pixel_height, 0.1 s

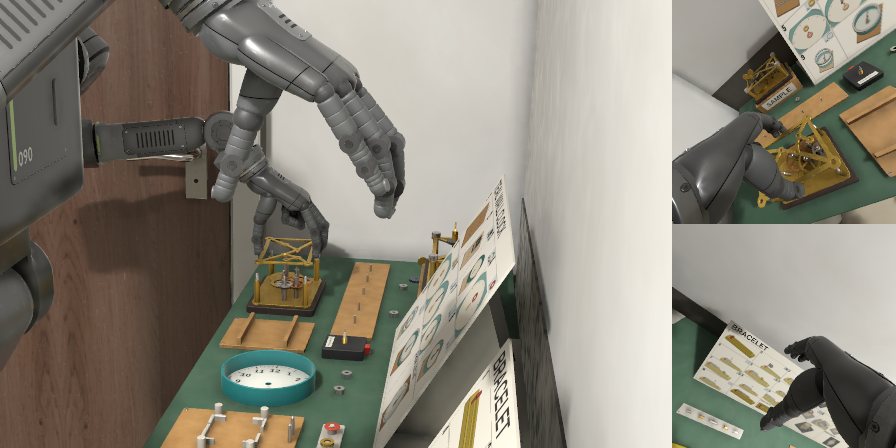R -19 186 715, 0 100 0, 99 0 -13, 96, tips 15 -12 123, 21 106 124, 4 106 125, -13 107 122, -28 104 102. L -70 529 1640, 3 100 0, -100 3 7, 82, tips 15 2 124, 24 -95 125, 6 -96 125, -10 -41 59, -22 -41 53. Base. Camera 621, 1 28 96, 100 -2 0

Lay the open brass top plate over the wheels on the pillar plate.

R303189435500500500500t500500500 L287250085500505500485t500491501i500506501m500503500r500500501l500500500 B500500500
